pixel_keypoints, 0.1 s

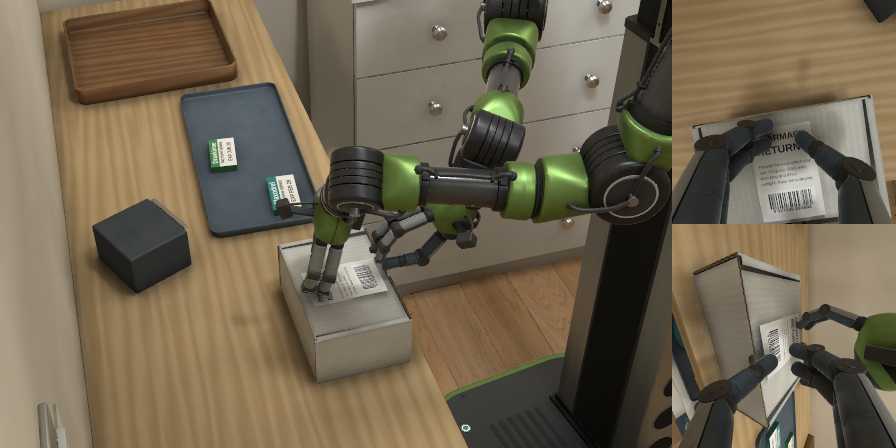R 75 48 1491, -82 56 13, -49 -56 -66, 13, tips 0 -15 146, 12 14 146, -12 15 146. L -32 78 1483, -26 79 56, -3 -58 81, 24, tips 0 20 146, 12 -20 147, -12 -21 147. Base. Camera 1114, -2 -77 -64

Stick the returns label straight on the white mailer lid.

R616478500555556501544535499t500498500i500503500m500502500 L498483501477564502478594500t500502501i500500500m500499500 B500500500
